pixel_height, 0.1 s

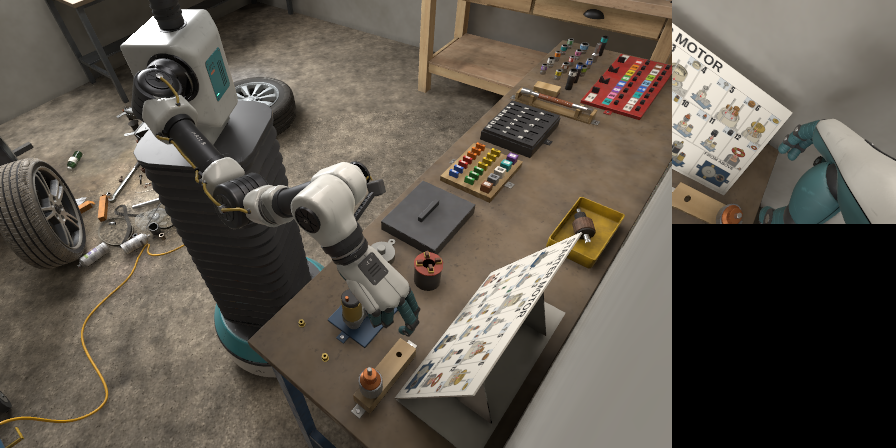R 23 646 394, 0 100 0, 73 0 -68, 64, tips 15 7 124, 23 86 125, 6 86 126, -10 40 66, -21 39 60. Base. Camera 970, -7 73 68, 100 10 0

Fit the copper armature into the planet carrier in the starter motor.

R386309324500500500500t500500500i500501500m500500500r500500500l500500500 B488493492
